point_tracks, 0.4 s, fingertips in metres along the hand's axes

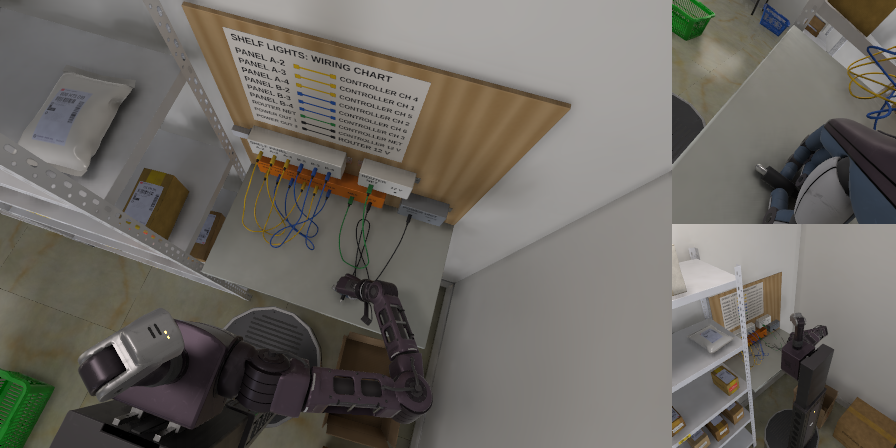R 27 222 1119, -4 38 92, -89 -43 14, 2, tips 14 29 91, 15 50 92, 5 36 62, -8 34 55, -18 33 50. Base. Camera 1977, 1 -33 -94
0: (346.0, 284.6, 1.008)
1: (346.6, 294.8, 1.118)
2: (340.4, 291.6, 1.121)
3 thumb: (0.014, 0.029, 0.091)
4 index: (0.015, 0.050, 0.092)
5 middle: (0.005, 0.036, 0.062)
6 ring: (-0.008, 0.034, 0.055)
7 little: (-0.018, 0.033, 0.050)
base: (0.000, 0.000, 0.000)

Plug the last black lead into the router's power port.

0: (346.1, 284.6, 1.007)
1: (346.4, 294.6, 1.116)
2: (340.7, 291.7, 1.119)
3 thumb: (0.015, 0.032, 0.088)
4 index: (0.016, 0.045, 0.090)
5 middle: (0.005, 0.036, 0.058)
6 ring: (-0.008, 0.034, 0.052)
7 little: (-0.017, 0.033, 0.048)
